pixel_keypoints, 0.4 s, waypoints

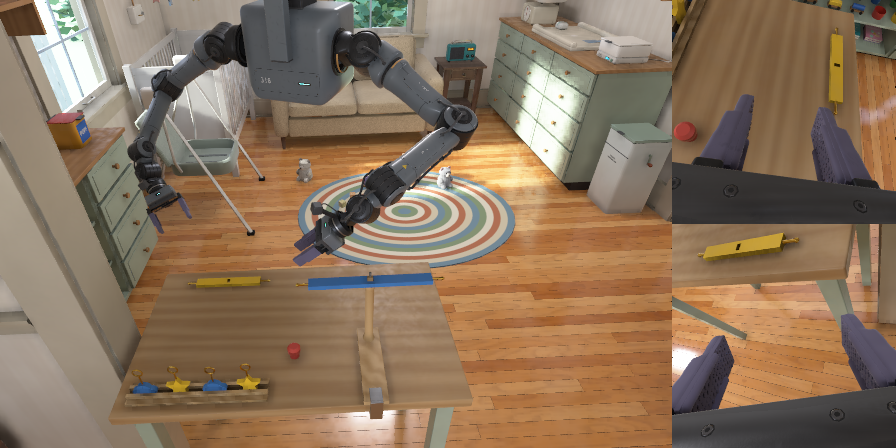R -551 -6 1461, 50 85 -17, -86 49 -13, 94. L -93 75 1121, -77 53 35, -3 -58 81, 52. Base. Camera 937, -3 -81 -58

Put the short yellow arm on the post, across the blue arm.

R324452500 L457516583427537579424562584 B500500500
